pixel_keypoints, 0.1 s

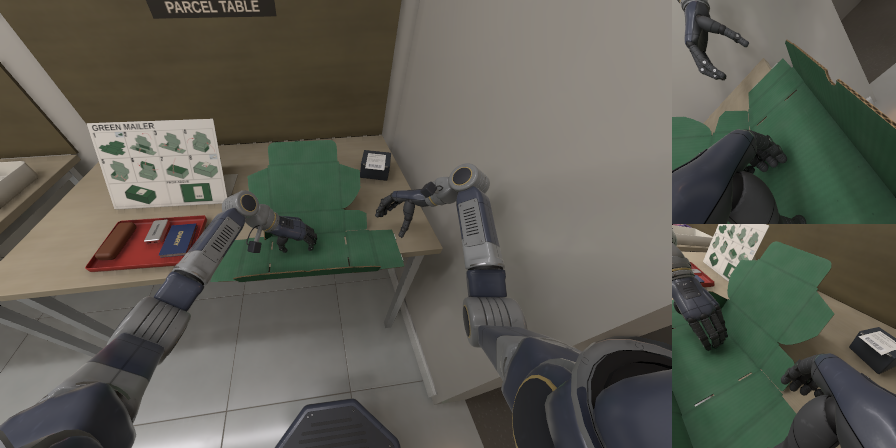R 160 -5 713, -35 78 52, -56 -62 55, 80, tips 15 -4 125, 21 92 126, 4 91 125, -13 93 122, -28 93 108. L -124 78 763, -1 60 80, -99 12 -10, 65, tips 14 -9 124, 20 -88 125, 4 -91 125, -12 -92 122, -27 -91 108. Base. Head -6 47. Camera 1449, 0 -68 -73

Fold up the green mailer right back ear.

R569437569559500566540474557t500509500i500502500m500498500r500497500l501499501 L455507513445542510475536511t501506500i501497500m500501500r500500500l500498499 B500500500
